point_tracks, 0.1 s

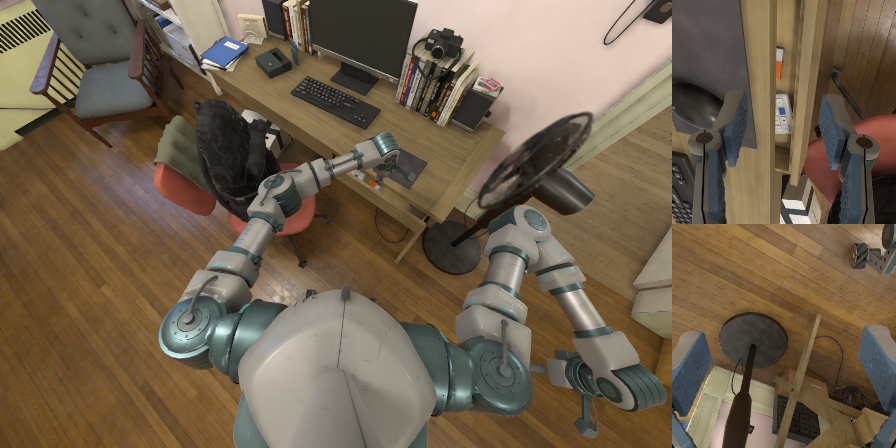R 517 373 632, 0 40 92, -99 -12 6, 96. L 180 -177 894, 20 16 97, -60 80 -1, 49. Base. Camera 1004, 0 -40 -92
0: (576.0, 374.6, 0.522)
1: (557.5, 370.2, 0.629)
2: (511.2, 363.3, 0.636)
10: (384.1, 161.5, 0.778)
11: (378.4, 182.2, 0.894)
12: (389.8, 167.2, 0.895)
base: (0.000, 0.000, 0.000)

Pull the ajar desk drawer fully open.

0: (576.2, 374.8, 0.522)
1: (557.6, 370.3, 0.629)
2: (511.3, 363.3, 0.635)
10: (382.8, 165.9, 0.798)
11: (377.4, 185.6, 0.914)
12: (388.6, 170.9, 0.915)
